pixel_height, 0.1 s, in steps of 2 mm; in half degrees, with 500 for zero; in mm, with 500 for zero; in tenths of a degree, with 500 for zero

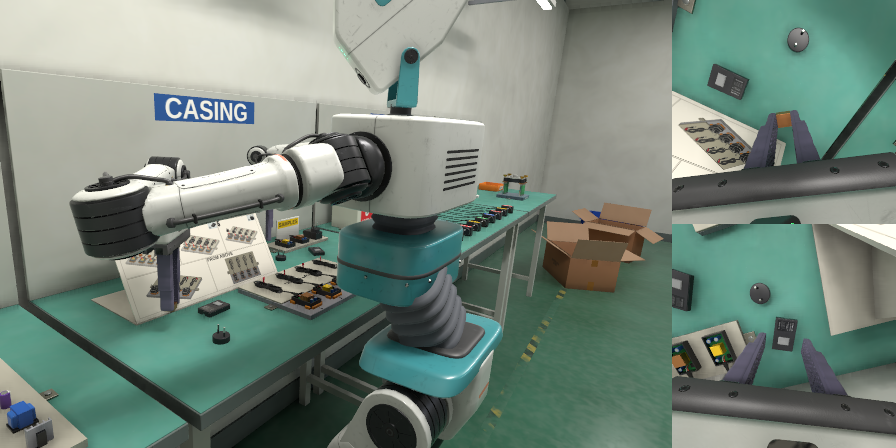R -230 367 1316, 0 100 0, -86 0 -51, 56. L -317 366 803, -1 100 0, 1 0 -100, 21. Base. Camera 1227, 1 23 97, 100 -5 0

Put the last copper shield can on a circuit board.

R257237429 L195293434499511499496 B500500500
